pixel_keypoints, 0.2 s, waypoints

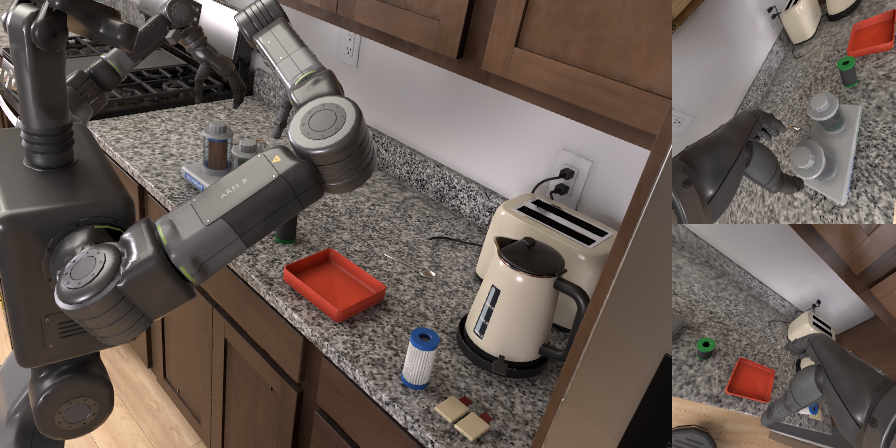R -54 -172 1125, -11 86 50, 85 -18 50, 96, tips 15 -12 123, 21 106 124, 4 106 125, -13 107 122, -28 104 102. L -295 -307 1543, -12 85 51, -99 -12 -3, 78, tips 15 0 124, 21 -92 126, 4 -93 125, -12 -94 122, -28 -95 107. Base. Camera 1702, 11 -85 -51

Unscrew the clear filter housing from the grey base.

R476261499441363500496353500 L383267513367333517396341509t500491500i500508500m500509500r500509500l501508503 B500500500
